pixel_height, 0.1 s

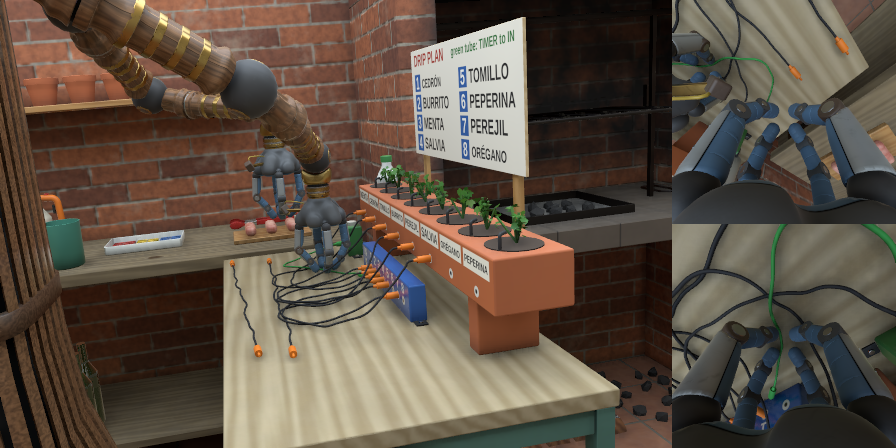R -65 416 1524, 0 100 -1, 97 0 25, 28, tips 0 -24 179, 24 0 179, 0 23 179, -24 0 179. L -180 292 1668, 0 100 0, -98 0 -18, 26, tips 0 22 179, 23 -1 179, 0 -23 179, -23 0 179. Base. Camera 434, -2 20 98, 100 9 0

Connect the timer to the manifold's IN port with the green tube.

R324264016500502499501t500499500i501500501m500500500r500499501 L280211142500500500501i500500500m500500500r499499500 B500500500
